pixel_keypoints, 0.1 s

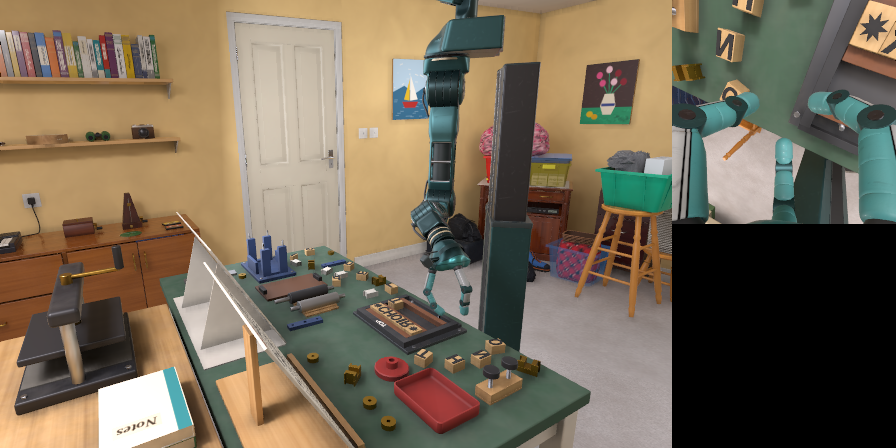R 283 198 971, 14 99 -8, -24 12 96, 52, tips 0 -34 152, 29 17 152, -30 17 153. Base. Camera 526, -3 -97 -26

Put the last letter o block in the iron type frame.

R635557463653638450635634461t500500500i500501500m500500500 B500500500
